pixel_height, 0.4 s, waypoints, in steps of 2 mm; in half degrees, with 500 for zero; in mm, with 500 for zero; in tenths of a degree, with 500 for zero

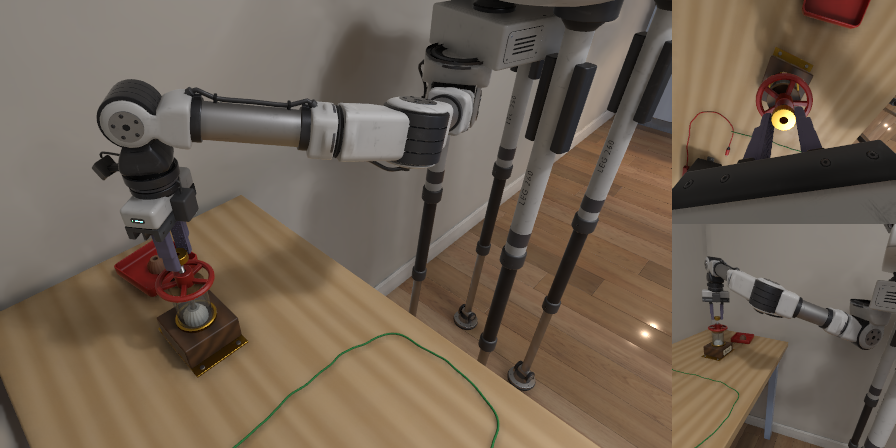R -243 448 498, 0 100 0, 17 0 99, 29. Base. Camera 1502, -1 62 78, 100 2 0

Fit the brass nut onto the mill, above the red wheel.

R178257523500500500489 B500500500
